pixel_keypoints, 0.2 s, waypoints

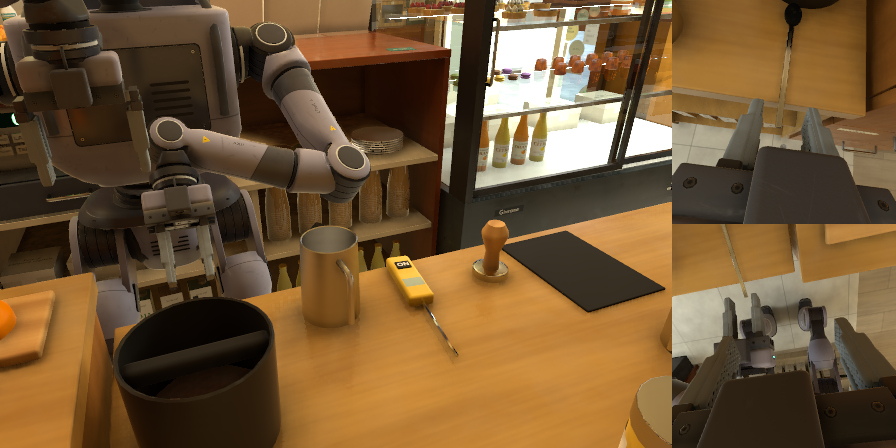R -279 -68 577, 3 89 46, -94 18 -30, 94. L -203 69 691, 25 93 -28, -94 17 -29, 40. Camera 1221, -3 -89 -46

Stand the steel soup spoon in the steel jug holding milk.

L344469501338591504376581502
